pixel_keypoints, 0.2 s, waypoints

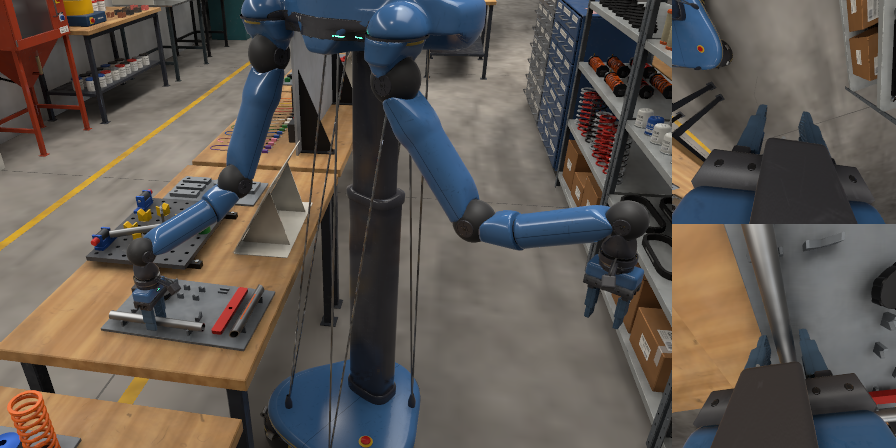R -502 269 1589, 2 88 48, 22 -47 85, 43. L 555 190 1181, 3 88 47, 73 31 -62, 47. Base. Camera 1028, -2 -88 -48

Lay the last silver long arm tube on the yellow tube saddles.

R313589500318647508324636492 L776562500 B500500500
